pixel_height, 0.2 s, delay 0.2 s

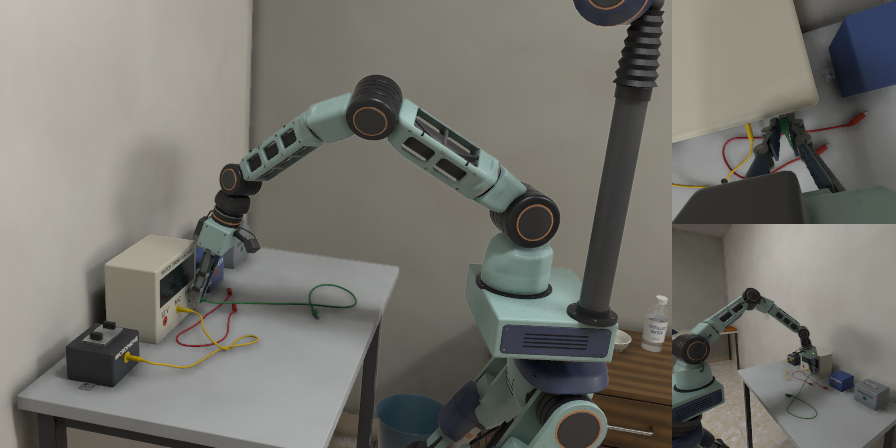R -261 670 1519, -32 94 7, 23 0 97, 15. Base. Camera 727, 2 31 95, 100 -6 0

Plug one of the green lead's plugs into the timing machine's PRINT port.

R192289058501500502493 B500500500
